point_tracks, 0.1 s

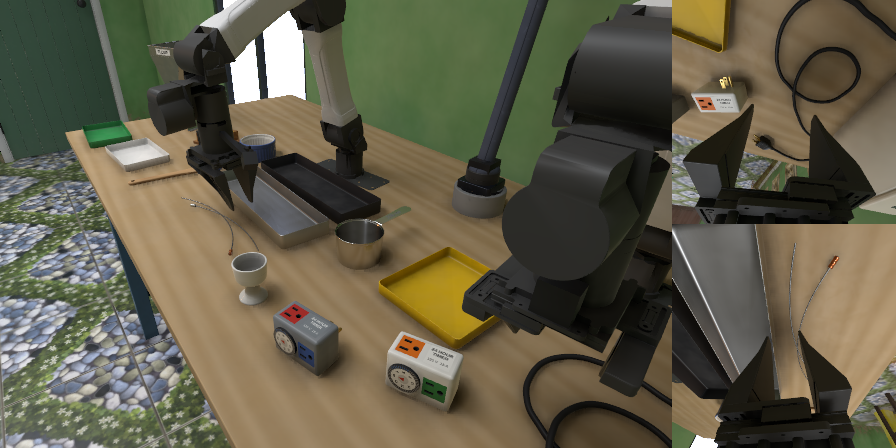R -173 -43 799, 3 83 56, -73 40 -55, 37. L 208 110 409, -3 88 48, 73 35 -59, 75. Camera 1217, -1 -87 -50
0: (228.4, 137.5, 0.731)
1: (252.8, 193.5, 0.814)
2: (226.0, 205.3, 0.783)
10: (600.9, 229.0, 0.351)
11: (615.6, 369.0, 0.381)
12: (509.9, 316.9, 0.437)

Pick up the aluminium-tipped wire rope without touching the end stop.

0: (227.8, 139.4, 0.731)
1: (251.3, 195.9, 0.813)
2: (224.1, 207.1, 0.782)
